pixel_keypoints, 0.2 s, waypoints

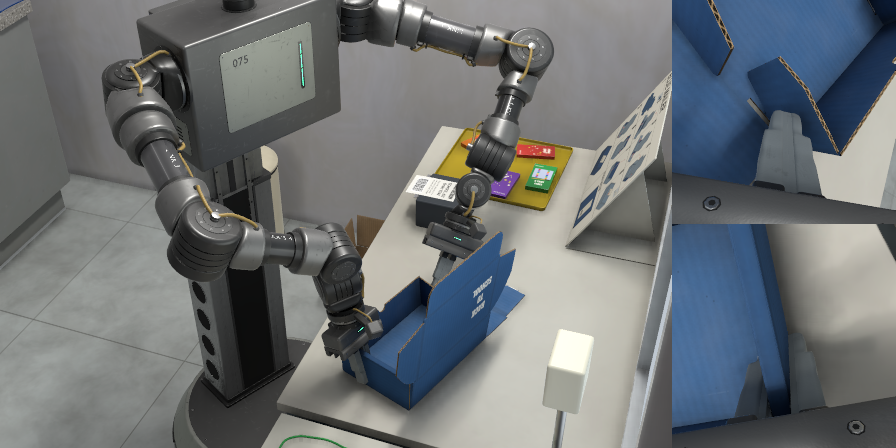R 54 280 1689, 25 87 42, -66 47 -59, 9. L 203 128 1830, -36 93 -1, -93 -36 -10, 0. Base. Camera 1252, -4 -80 -59

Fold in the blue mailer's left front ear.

R512644501530718500524727503 L605522491580603490589608490 B500500500
